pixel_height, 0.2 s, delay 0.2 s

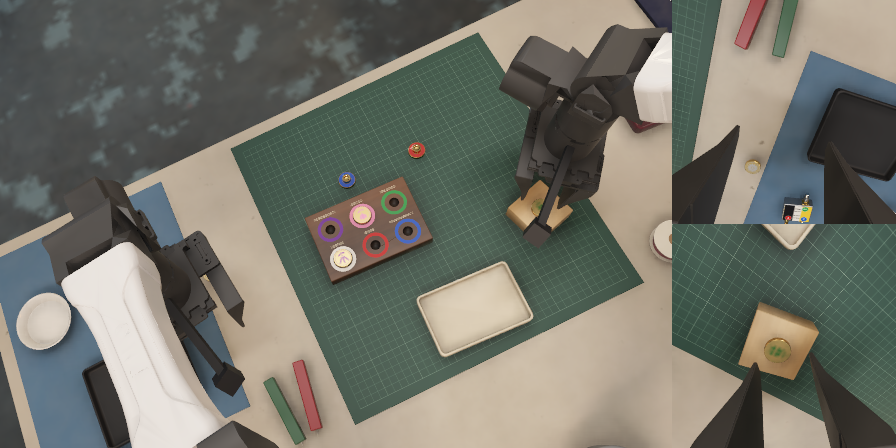R 180 793 294, -5 100 4, -96 -6 28, 44. L -233 745 113, 4 100 -4, -84 1 -54, 75. Camera 853, -11 94 32, 99 11 0

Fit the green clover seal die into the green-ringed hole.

R542199053498498498492
